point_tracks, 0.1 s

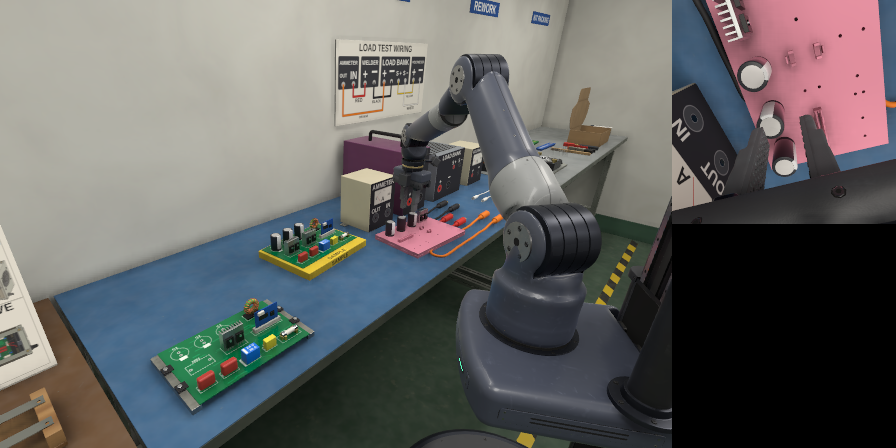R 231 -57 1208, -1 91 41, 67 31 -67, 31. Base. Camera 540, 1 -91 -41
0: (411.4, 168.4, 1.158)
1: (401.5, 202.9, 1.225)
2: (414.3, 207.4, 1.190)
base: (0.000, 0.000, 0.000)

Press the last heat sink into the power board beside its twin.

0: (419.1, 165.2, 1.196)
1: (409.4, 198.8, 1.263)
2: (421.9, 203.0, 1.228)
